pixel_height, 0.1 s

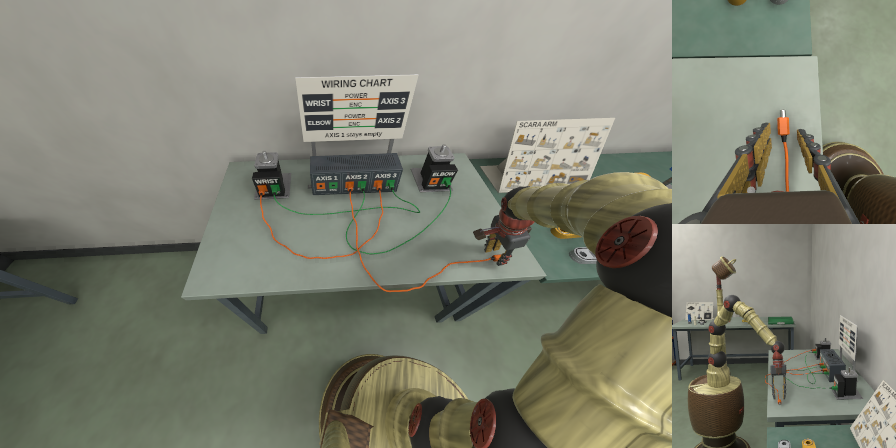R 540 662 373, 33 95 3, 9 0 -100, 42. Camera 703, 0 80 60, 100 0 0

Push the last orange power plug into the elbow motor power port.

R495254036500500500492
